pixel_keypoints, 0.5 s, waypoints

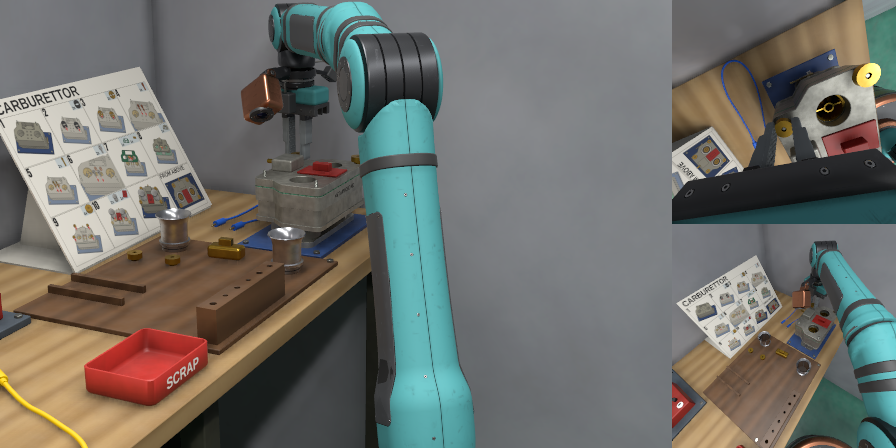R -70 -133 1818, 0 95 30, 83 17 -53, 22. Camera 539, 0 -95 -30

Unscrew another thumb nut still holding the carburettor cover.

R459293499445389495475391502
